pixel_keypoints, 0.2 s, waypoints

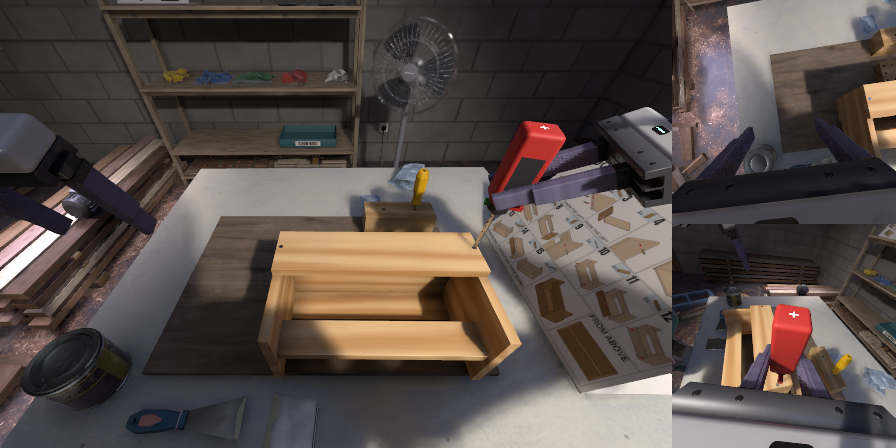R 239 -50 370, -79 21 58, 33 -65 68, 42. L -325 -1 355, 0 46 89, 100 0 0, 112. Base. Head 0 43. Camera 531, 0 -73 -68

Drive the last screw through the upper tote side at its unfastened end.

R765425551656480554653451533 L170413510316497507222497506 B500500500 E501500
